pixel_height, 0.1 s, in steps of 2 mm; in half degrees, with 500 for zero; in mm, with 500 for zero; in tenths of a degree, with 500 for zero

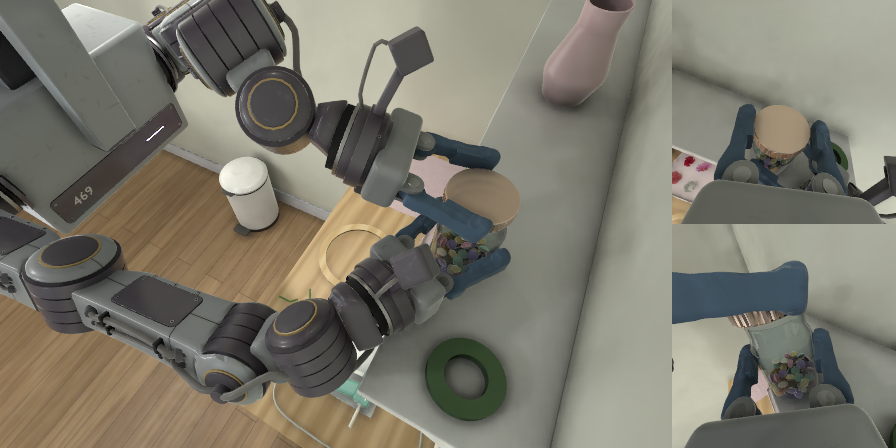R 107 315 196, 81 0 58, 58 0 -81, 60. L 105 254 202, 92 26 -30, -31 0 -95, 60. Base. Camera 1787, -5 83 56, 100 6 0

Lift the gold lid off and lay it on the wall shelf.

R463234736500500500491 L478185770500500500491 B500500500
